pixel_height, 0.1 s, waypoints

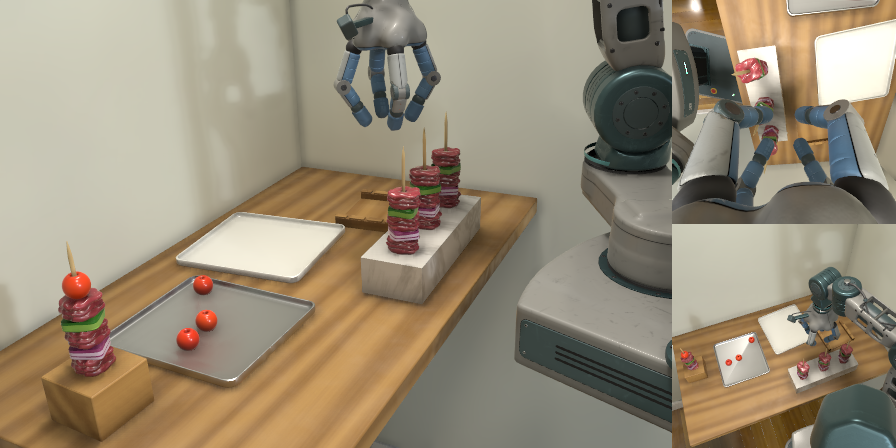R 60 276 1016, 0 100 0, -20 0 98, 47, tips 0 -33 157, 33 0 157, 0 33 157, -33 0 157. Base. Camera 507, -2 40 92, 100 5 0

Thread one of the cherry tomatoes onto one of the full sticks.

R312167182499500500501t500500500i500500500m500500500r500500500 B499500500
